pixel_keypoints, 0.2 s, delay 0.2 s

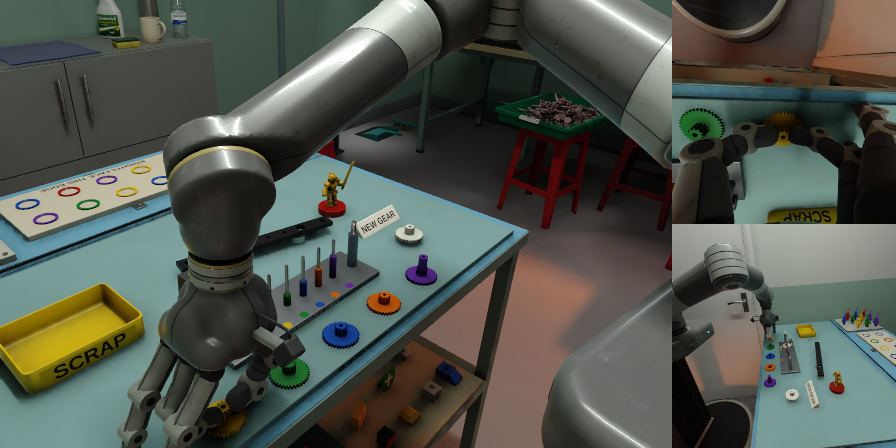R -123 208 580, -8 90 43, -66 27 -70, 9, tips 0 -18 157, 30 96 176, 0 14 160, -30 95 176. Base. Camera 493, 3 -87 -49

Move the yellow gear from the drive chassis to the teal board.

R387652503395779498380793508t500503499i500500500m500495498r500500500 B500500500
